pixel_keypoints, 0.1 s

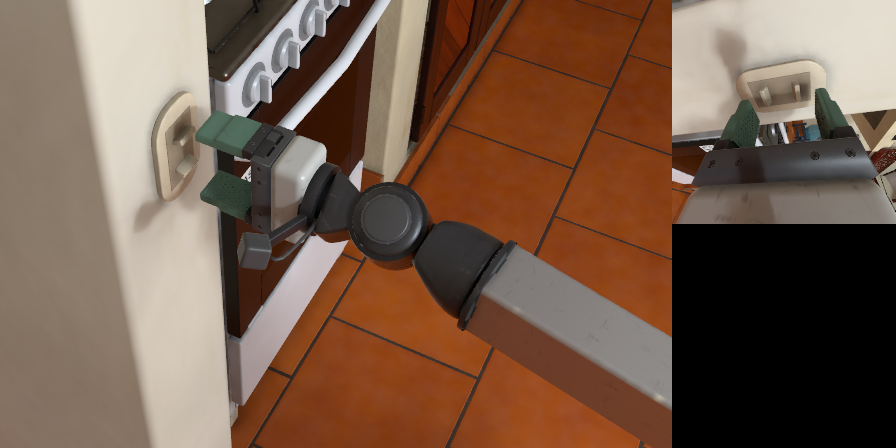R -113 -62 953, -90 -35 26, 5 -66 -75, 70. Camera 1693, 5 -66 -75

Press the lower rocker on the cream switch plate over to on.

R476458506
